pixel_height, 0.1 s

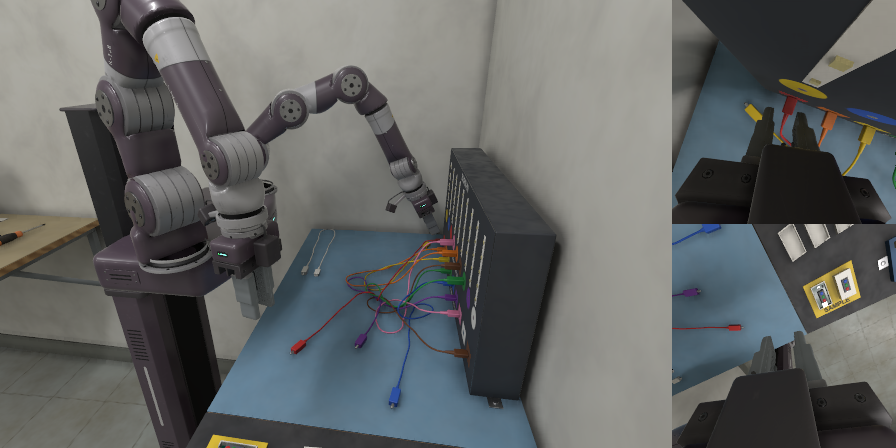R -129 332 469, 4 100 -3, -46 0 -89, 26. L 287 469 1041, 45 89 6, 2 5 -100, 26. Base. Camera 562, -1 40 92, 100 3 0

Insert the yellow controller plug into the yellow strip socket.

R256302230500500500500 L429226095502488493503 B500500500
